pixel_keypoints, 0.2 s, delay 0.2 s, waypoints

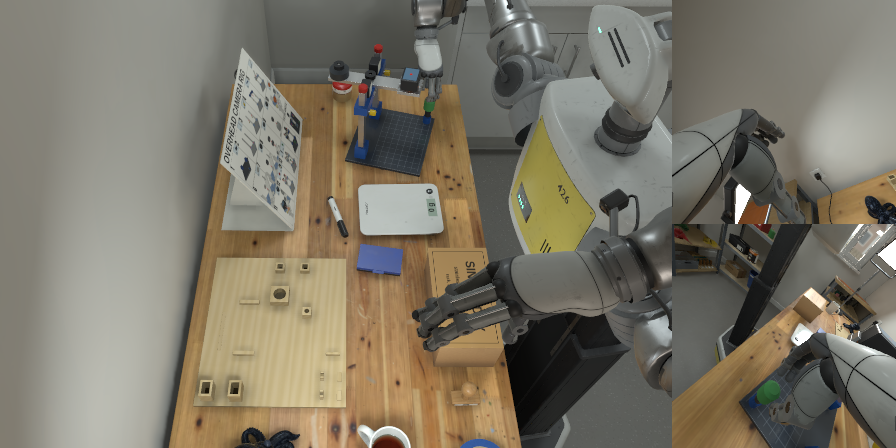R 271 -386 1647, 1 59 81, 8 80 -59, 40, tips 14 23 134, 25 79 135, 7 79 135, -11 43 71. L 147 110 625, -47 61 64, 86 17 48, 104, tips 9 10 133, 25 -112 135, 6 -113 135, -11 -113 131. Base. Camera 1229, 0 -59 -81

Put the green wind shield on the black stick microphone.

R588208481577252483588273481t500500500i500499500m500500500r500500500 L707555500671654500587641501 B500500500
